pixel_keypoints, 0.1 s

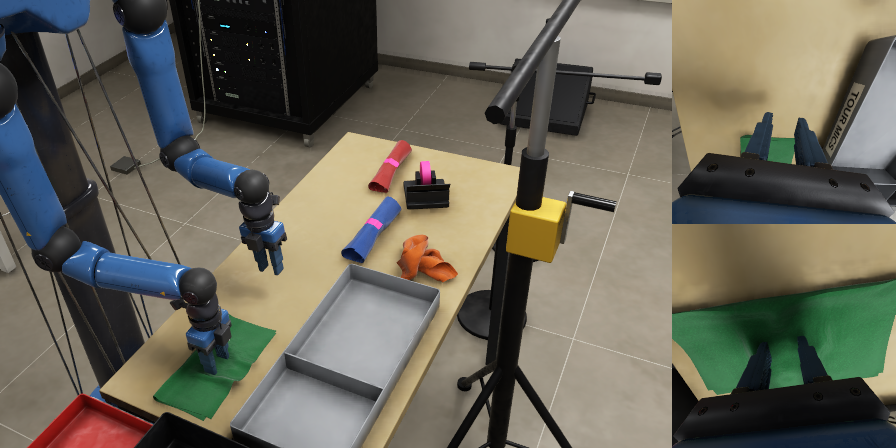R -265 303 1533, 6 80 60, 43 -57 70, 39. L -155 100 1636, 13 81 57, 88 17 -45, 32. Base. Camera 1165, -6 -80 -60

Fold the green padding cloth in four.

R371646500372719499389687502 L424500500 B500500500
